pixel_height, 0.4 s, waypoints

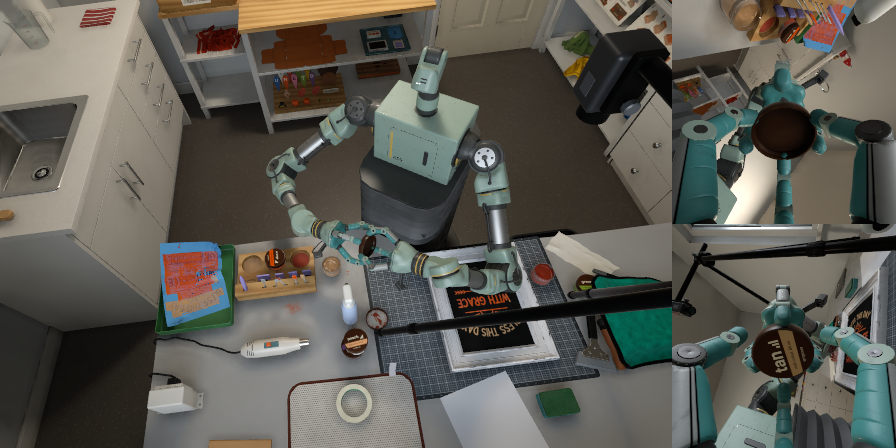R 17 1041 582, 83 -24 -50, 41 88 26, 91, tips 0 -54 146, 46 27 146, -46 27 146. L 29 1036 574, -83 24 50, -53 -8 -84, 64, tips 0 40 144, 35 -20 144, -35 -20 144. Base. Camera 1280, -6 84 53, 100 7 0

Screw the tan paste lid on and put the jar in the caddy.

R364244240500500500480t500513500i489494500m511494500 L368245244500500500485t500484495i480512493m520512493 B500500500
